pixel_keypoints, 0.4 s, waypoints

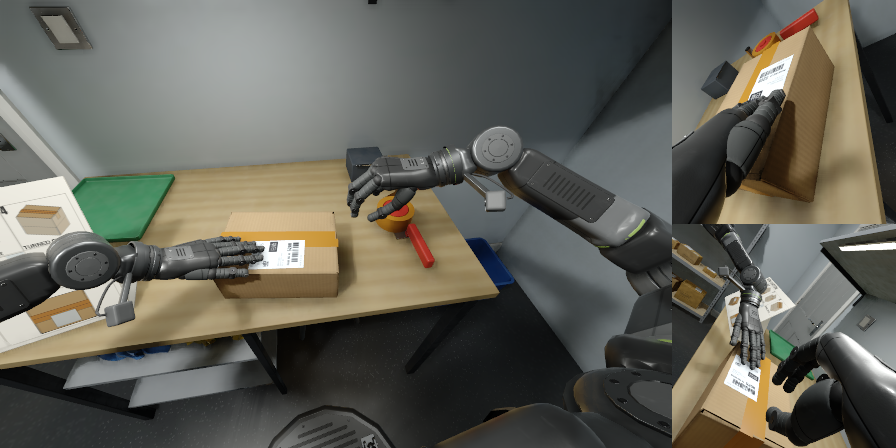R 53 -22 469, -52 59 62, -86 -35 -38, 23, tips 15 28 124, 23 65 125, 6 65 125, -10 40 66, -22 39 60. L -243 127 531, 10 62 78, -81 51 -30, 29, tips 56 -104 74, 27 -142 99, 4 -154 101, -17 -145 98, -40 -123 85. Base. Head -17 43. Camera 550, 1 -69 -72

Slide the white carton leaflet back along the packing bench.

R571410498537488501516474496t500499500i500500500m500500500r500500500l500501500 L372547510390600508405586501t500500500i500499495m497513512r499499498 B500500501 E500500
